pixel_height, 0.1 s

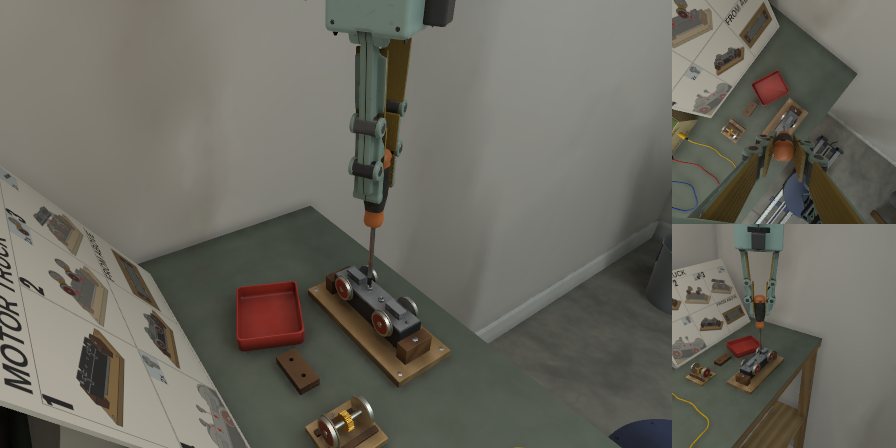R 47 243 493, -2 100 2, 43 -1 90, 32. Camera 477, 0 54 84, 100 0 0

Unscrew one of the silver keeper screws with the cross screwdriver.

R375173234500540500491
